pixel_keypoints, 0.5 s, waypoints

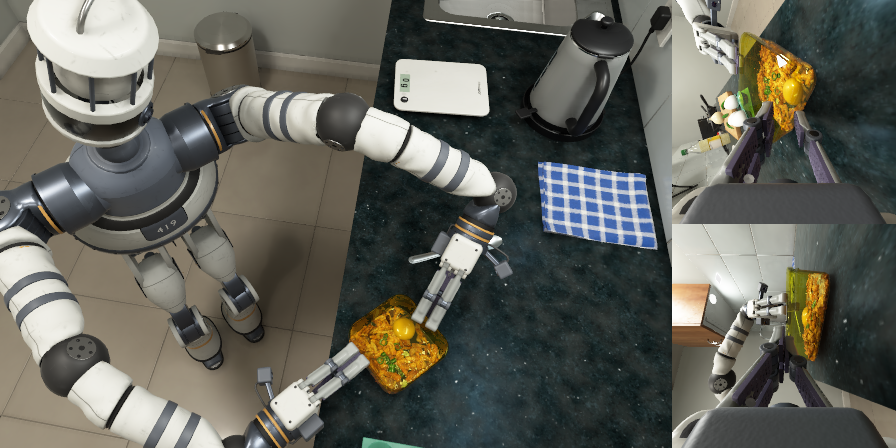R 28 220 802, 76 -55 34, 0 52 86, 0. L 160 153 851, -43 89 18, 28 -6 96, 26. Camera 1766, 0 -51 -86

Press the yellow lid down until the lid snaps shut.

R466763513523686514522691514 L618554504585640495584647511
